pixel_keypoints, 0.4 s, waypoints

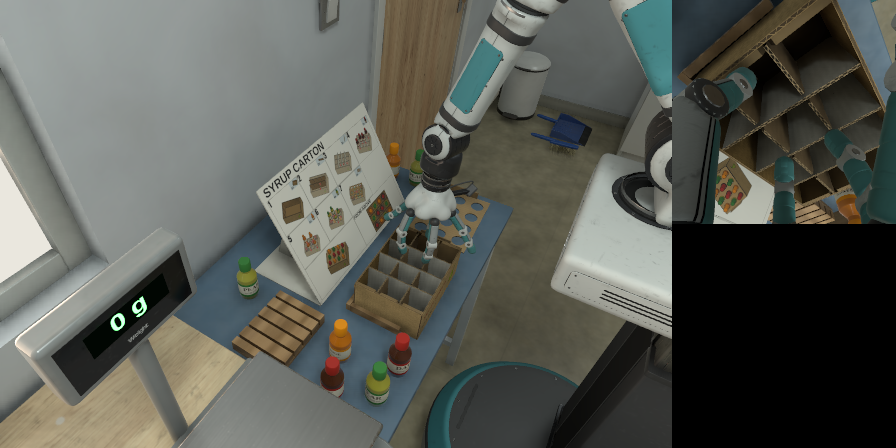R 190 38 1059, -7 79 61, -52 49 -70, 75, tips 0 -47 154, 103 -33 138, 26 36 154, -26 36 154, -100 -32 140. Base. Camera 870, 1 -73 -69

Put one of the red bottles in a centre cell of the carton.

R595458500599495526568557471t500456492i483506509m527537493r473536492l515505507 B500500500
